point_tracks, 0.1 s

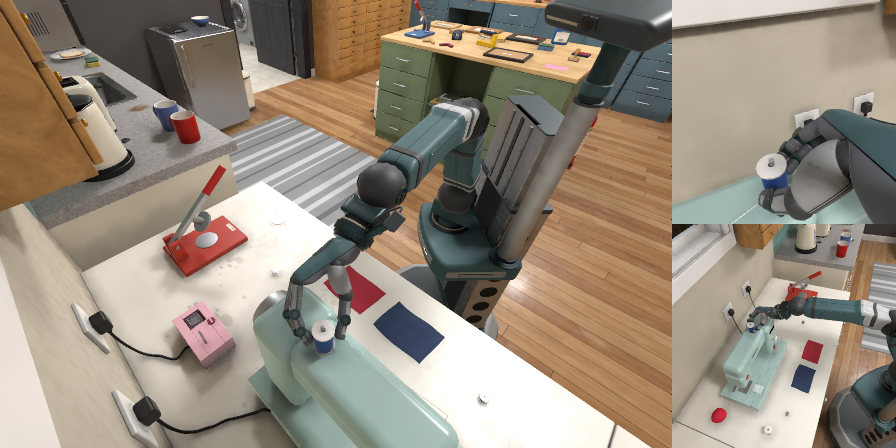R -19 155 459, 10 99 -10, -99 9 -9, 30, tips 15 23 125, 21 69 126, 4 67 125. Camera 730, 0 -73 -68
0: (313.9, 247.6, 0.471)
1: (338.8, 328.9, 0.461)
2: (304.0, 333.1, 0.457)
3: (0.015, 0.023, 0.125)
4: (0.021, 0.069, 0.126)
5: (0.004, 0.067, 0.125)

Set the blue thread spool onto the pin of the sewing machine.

0: (313.7, 241.5, 0.472)
1: (346.4, 321.6, 0.464)
2: (295.0, 327.4, 0.457)
3: (0.015, 0.008, 0.124)
4: (0.021, 0.085, 0.125)
5: (0.004, 0.083, 0.125)
